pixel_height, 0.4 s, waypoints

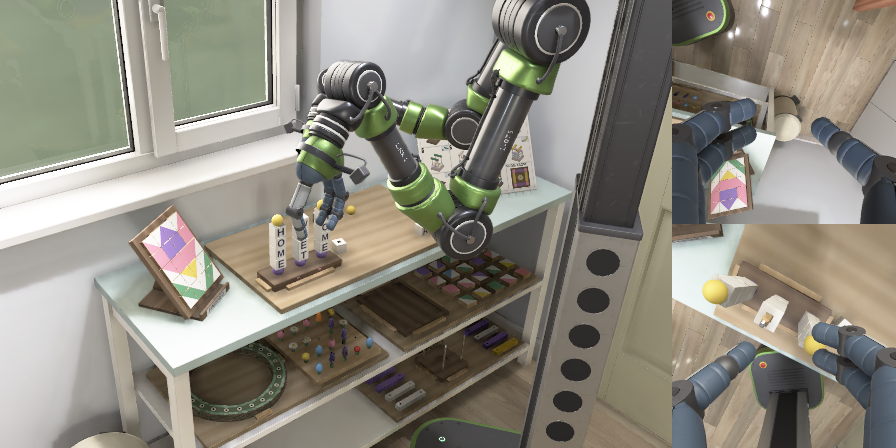R -46 788 1623, -14 99 -3, 32 7 95, 44, tips 0 -31 145, 12 30 146, -12 30 146. L -17 577 1012, -6 100 -3, -62 -6 -79, 43, tips 0 30 146, 12 -30 146, -12 -29 146. Base. Camera 1075, 2 49 87, 100 -3 0

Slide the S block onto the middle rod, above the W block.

R334176257521432537501t500499500i500500500m500500500 L313224497500500500501t500500500i500500500m500501500 B500500501
